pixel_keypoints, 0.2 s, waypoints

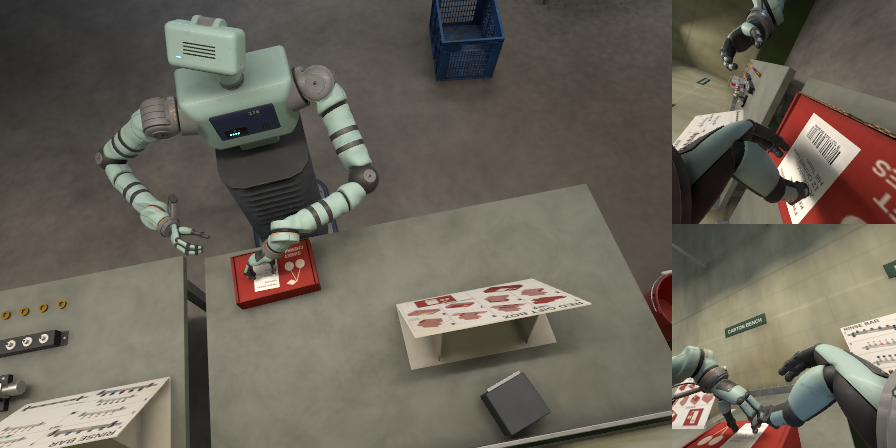R -392 54 1257, 97 22 6, -7 54 -84, 46, tips 13 10 105, 17 68 105, 4 69 105. L -219 148 1295, 9 66 74, 98 -17 3, 46, tips 13 -10 105, 18 -69 105, 4 -69 105. Base. Camera 2096, -9 -43 -90

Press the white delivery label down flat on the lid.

R326513500370515503362537497t500500500i500500500m500500500 L419539506439572505417578505t500500500i500500500m500500500 B500500500
